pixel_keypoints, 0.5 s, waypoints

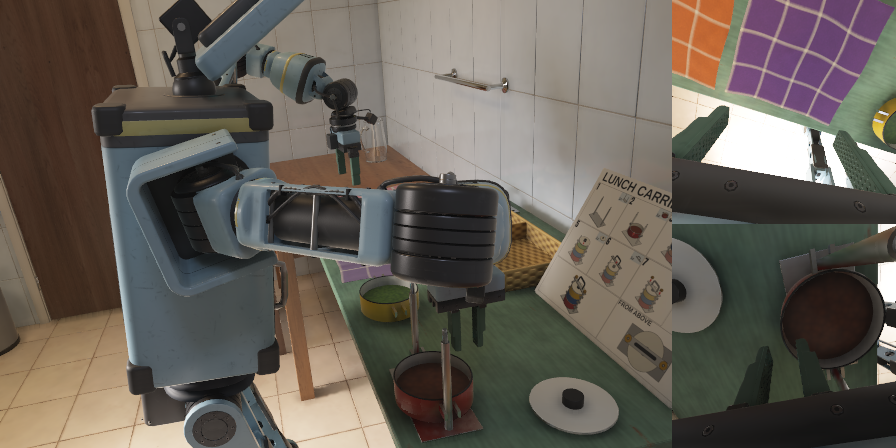R 214 189 882, 11 93 35, -98 17 -13, 26. L 34 -129 1413, 11 93 36, 28 32 -90, 110. Base. Camera 1482, -11 -93 -36

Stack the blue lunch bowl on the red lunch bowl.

R626487461644588464612597462 L507358500
